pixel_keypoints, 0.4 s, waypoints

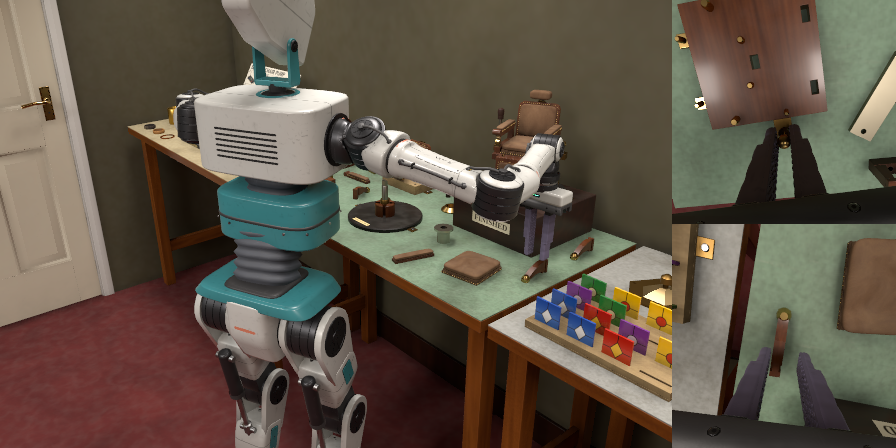R 482 66 1536, 4 92 40, -64 -29 71, 32. L -162 -153 2141, 4 92 40, 62 30 -73, 14. Base. Camera 753, -4 -92 -40

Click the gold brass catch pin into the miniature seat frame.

R703472500707545500689536500 L448380499452432502449431497 B500500500
